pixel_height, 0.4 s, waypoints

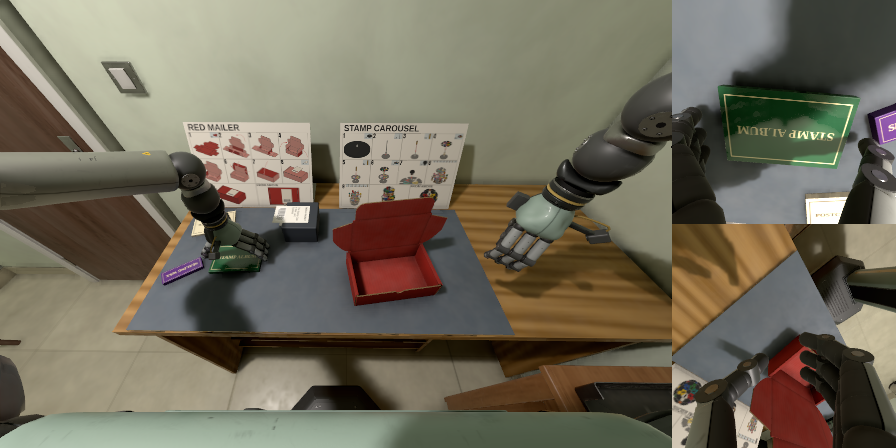R 366 406 286, -14 99 -3, -53 -10 -85, 35, tips 0 -27 145, 23 26 147, 0 26 147, -23 26 147. L -305 577 389, 2 100 -1, -100 2 -4, 126, tips 0 92 134, 23 -91 135, 0 -91 136, -23 -91 136. Base. Head 0 48. Camera 610, 0 75 67, 100 0 0

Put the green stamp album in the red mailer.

R502250204500500500501t500499500i500500500m500500500r500500499 L238257017500500500500t500500500i500500499m500500500r500500500 B500500500
